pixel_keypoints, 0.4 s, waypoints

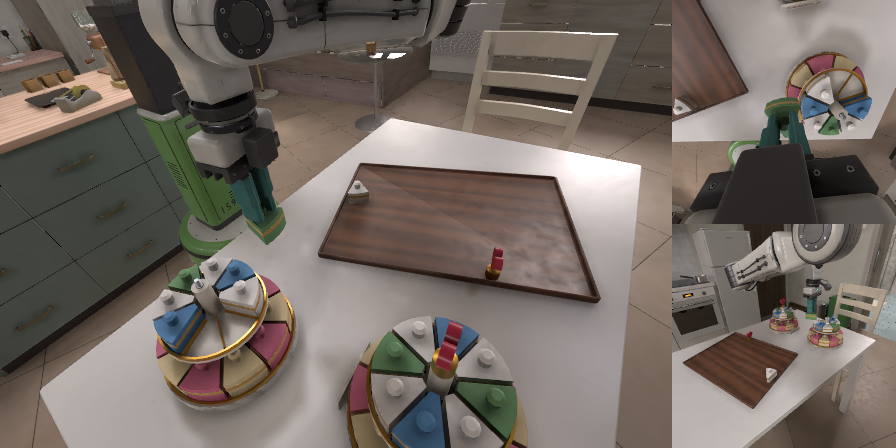R -107 -24 431, 10 74 67, -46 63 -63, 16. Base. Camera 484, -10 -74 -66

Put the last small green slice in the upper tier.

R323406279383528320361553324 B500500500
